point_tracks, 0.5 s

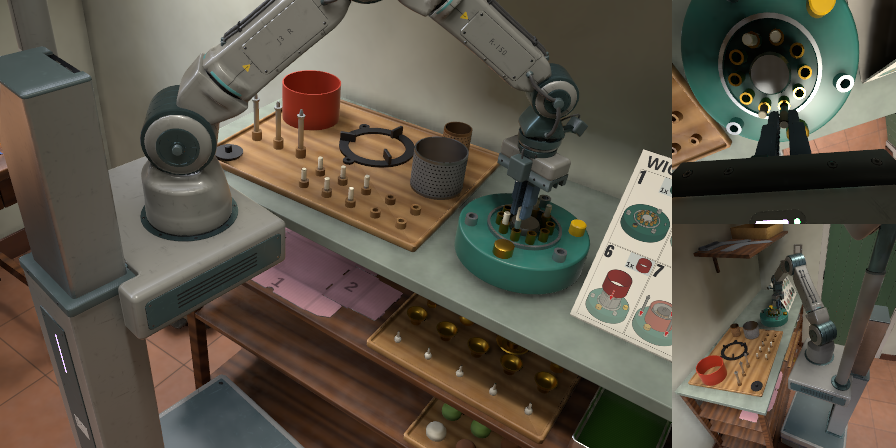R 325 -26 1168, -5 81 58, 58 50 -64, 9. Base. Camera 786, 4 -81 -59
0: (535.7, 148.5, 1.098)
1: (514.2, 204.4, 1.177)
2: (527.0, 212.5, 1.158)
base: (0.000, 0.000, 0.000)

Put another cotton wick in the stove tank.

0: (534.4, 154.5, 1.105)
1: (513.8, 210.1, 1.184)
2: (525.2, 217.4, 1.167)
